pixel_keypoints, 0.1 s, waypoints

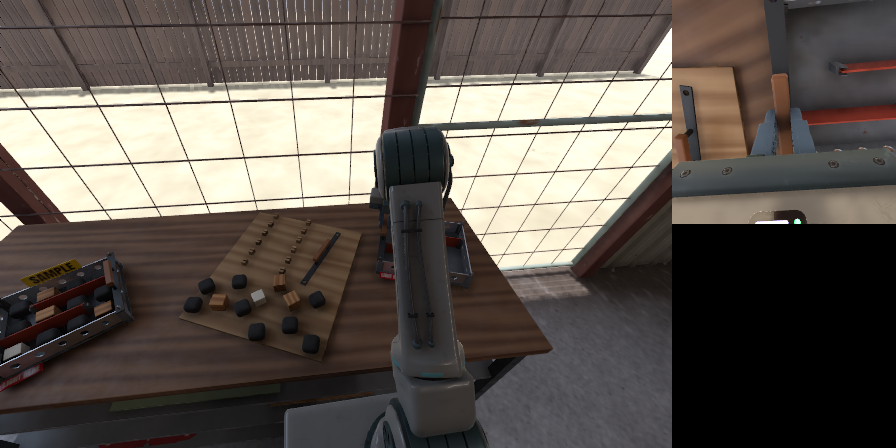R 158 0 885, 0 74 67, 98 14 -15, 14. Base. Camera 1565, 0 -74 -68

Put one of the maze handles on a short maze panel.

R553455504543499502551501504 B500500500
